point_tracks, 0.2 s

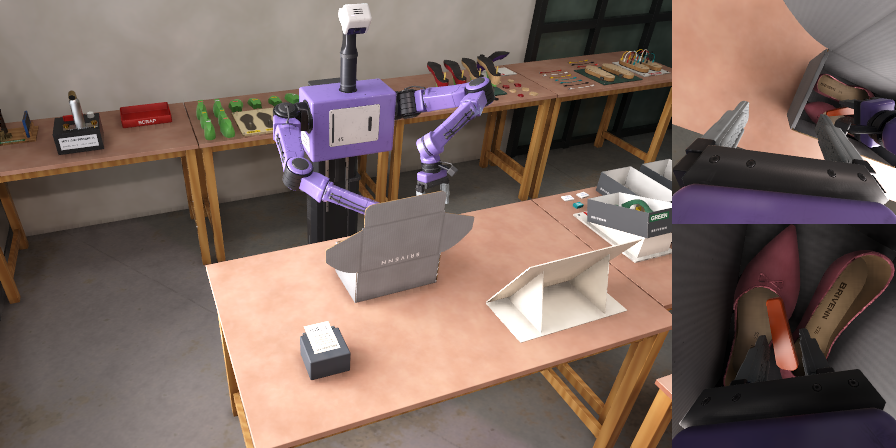R 174 144 1947, -1 83 56, 80 35 -49, 43. L 340 -69 1937, 12 92 37, -84 30 -46, 94. Base. Camera 1255, 1 -83 -56
0: (387.0, 236.3, 1.880)
1: (377.2, 260.9, 1.963)
2: (392.4, 267.9, 1.932)
10: (430.8, 170.0, 1.893)
11: (420.3, 207.7, 1.911)
12: (445.1, 198.4, 1.964)
base: (0.000, 0.000, 0.000)

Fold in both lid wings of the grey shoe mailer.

0: (387.0, 236.2, 1.880)
1: (377.2, 260.8, 1.963)
2: (392.4, 267.7, 1.931)
